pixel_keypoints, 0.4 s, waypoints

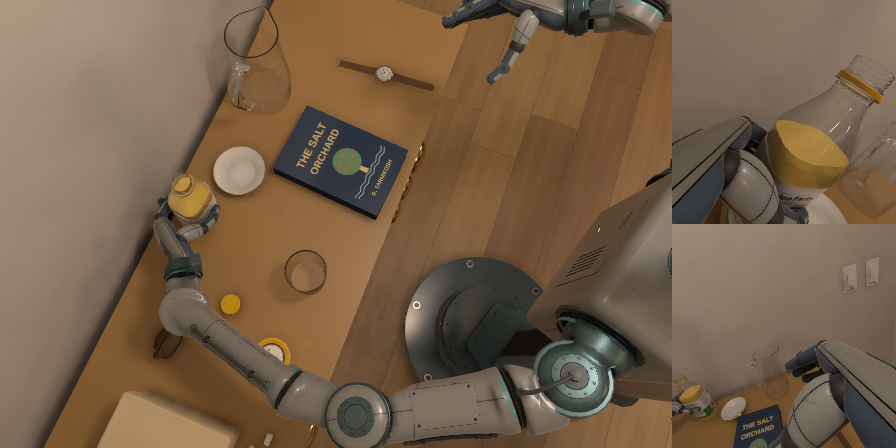R 207 -270 761, -68 57 46, -57 -81 15, 93, tips 15 -10 122, 21 103 119, 4 105 123, -13 105 119, -28 101 98. L -266 -44 946, 40 -69 60, 89 45 -7, 61, tips 12 -10 123, 20 -89 123, 3 -83 123, -12 -86 120, -28 -91 103. Camera 1005, 0 -26 -97

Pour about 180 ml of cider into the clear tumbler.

R703146499658277499613194498 L321532454378486472349454461t506465491i500507501m501515497r500504500l499498500
